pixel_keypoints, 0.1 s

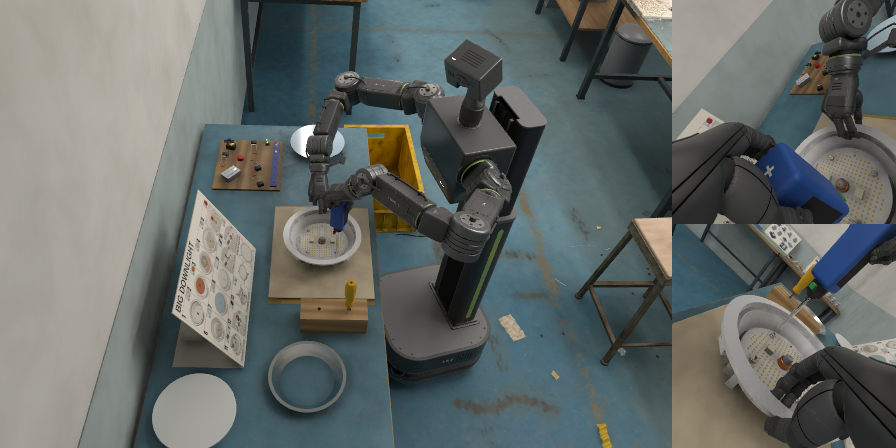R -45 -52 1861, -5 78 63, 2 63 -78, 14, tips 13 28 104, 20 54 106, 6 56 105, -8 34 48, -18 34 44. L 8 -46 1635, -3 66 75, 88 38 -29, 36, tips 14 -14 104, 20 -63 105, 5 -62 105, -9 -36 47, -18 -35 42. Base. Camera 1410, 5 -68 -74

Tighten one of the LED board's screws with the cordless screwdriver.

R487429500485472497485477503t504531483i497481492m498484492r500500499l500500500 L503432504508480505495472502t503465487i499518496m500518494r500500500l500500500 B500500500
